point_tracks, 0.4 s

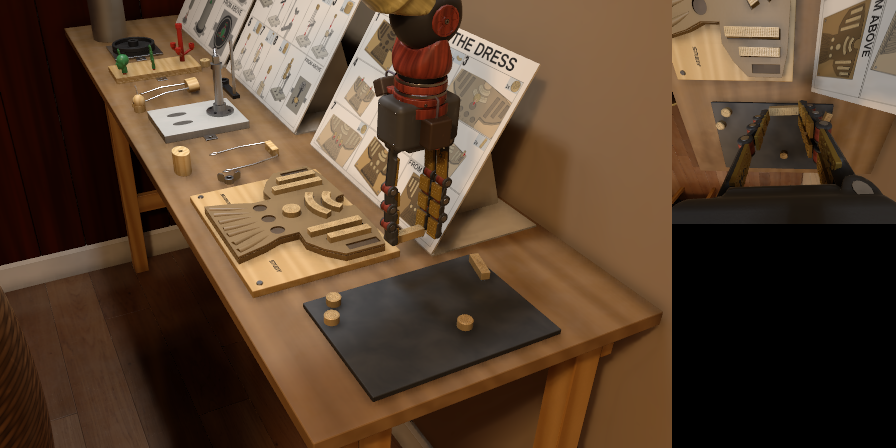R 99 0 956, -1 86 51, 87 -25 43, 47. Camera 579, 0 -86 -52
0: (415.6, 139.6, 0.895)
1: (388.7, 229.1, 0.941)
2: (430.2, 216.6, 0.970)

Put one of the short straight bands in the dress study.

0: (373.1, 132.6, 0.932)
1: (351.3, 217.4, 0.983)
2: (387.5, 208.1, 1.006)
